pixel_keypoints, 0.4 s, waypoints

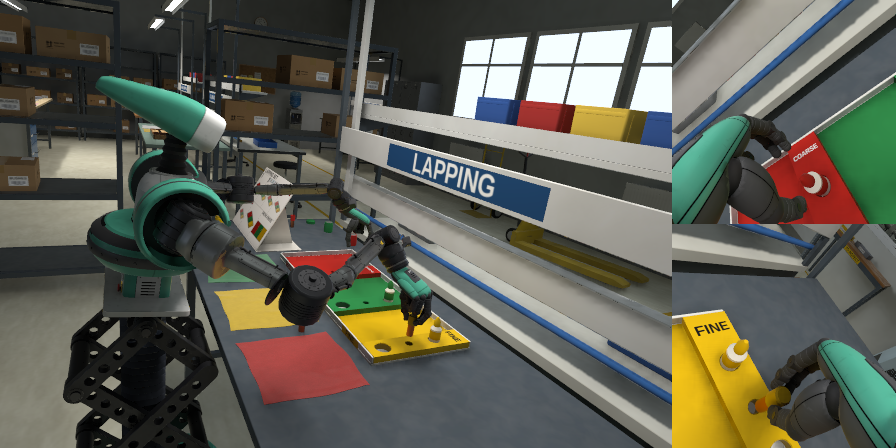R 201 244 1198, -9 96 28, 82 23 -53, 14, tips 15 29 124, 24 58 126, 6 58 125, -10 43 56, -22 42 50. L 78 69 1648, -11 96 27, -91 1 -42, 54, tips 15 -12 125, 24 -81 126, 6 -81 125, -10 -40 66, -21 -39 60. Base. Camera 1491, 11 -96 -27

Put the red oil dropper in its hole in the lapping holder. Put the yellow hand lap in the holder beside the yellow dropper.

R581581502573642498580647504t502512497i498492497m500497499r500500500l501499501 L525479500510528498531527501t500501500i500500500m500500500r500499500l500500500 B500500500
